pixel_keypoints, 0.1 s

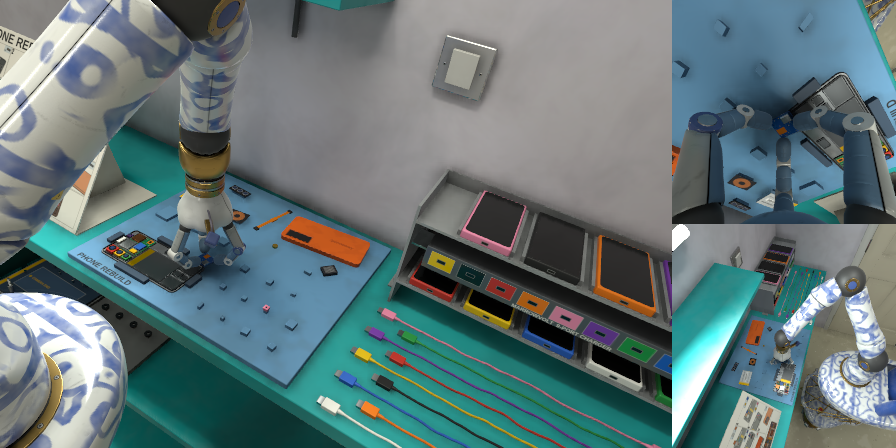R -231 63 797, -16 80 57, -97 -24 6, 27, tips 0 -23 133, 17 10 133, -19 11 133. Base. Camera 1375, 17 -80 -57

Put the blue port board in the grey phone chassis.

R356471492366557496348554489t500501499i498499498m503499498 B500500500
